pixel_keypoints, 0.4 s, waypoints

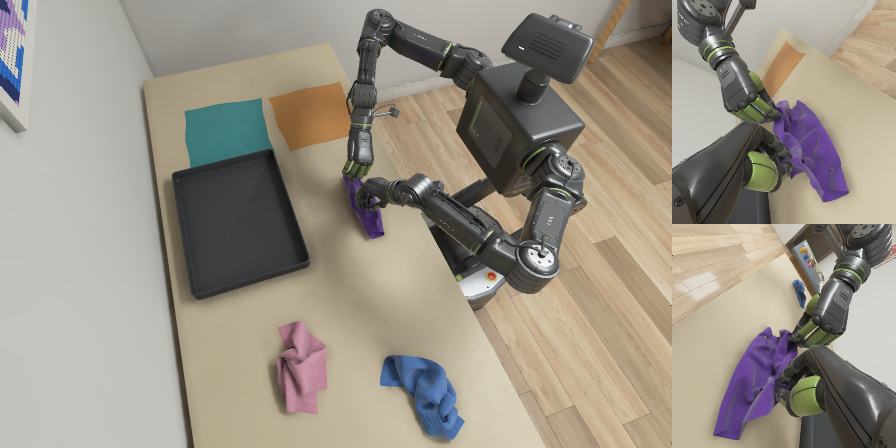R 58 -152 1219, -29 58 76, 23 82 -53, 0, tips 16 43 123, 21 57 126, 4 54 124, -13 50 122, -27 52 109. L 100 -48 1153, -30 59 75, 42 79 -45, 0, tips 16 -46 122, 21 -58 125, 4 -56 124, -12 -54 122, -28 -56 109. Base. Camera 1835, 0 -52 -85

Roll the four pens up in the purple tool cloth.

R544383520526421516528429516t501514494i499489496m500497498r500500500l500500500 L561432524544477518541470518t502489495i500510497m500501499r500500500l500500500 B500500500
